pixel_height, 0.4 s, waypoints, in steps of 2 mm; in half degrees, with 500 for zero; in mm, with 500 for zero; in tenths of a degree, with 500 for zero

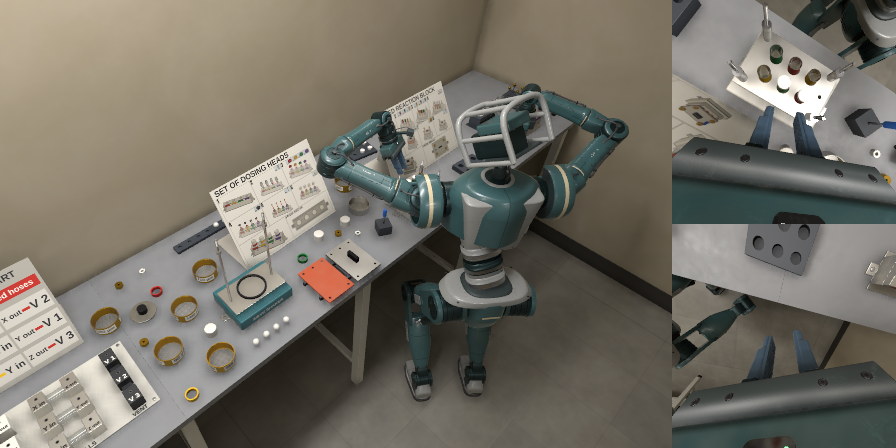R 699 1089 1539, 0 100 0, 33 0 94, 27. L 252 1135 1435, 42 88 -22, -48 1 -88, 29. Base. Camera 2094, 0 71 71, 100 0 0

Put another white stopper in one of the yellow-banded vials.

R514142502500500500500 L378164477499450501500 B500500500
